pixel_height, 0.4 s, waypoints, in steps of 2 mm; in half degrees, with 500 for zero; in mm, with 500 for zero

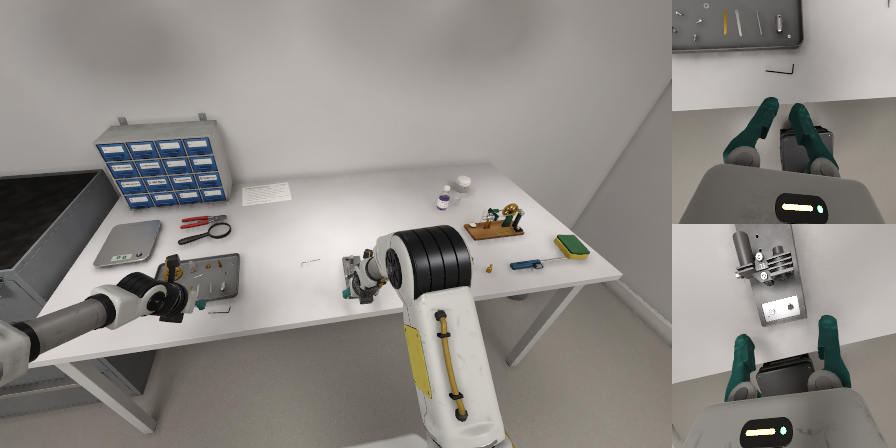R 72 698 532, -5 91 42, 99 0 12, 72. L -339 602 424, 6 86 50, 99 0 -12, 13. Camera 1493, 0 64 77, 100 0 0

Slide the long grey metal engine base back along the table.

R357290384500502500500 L194303446
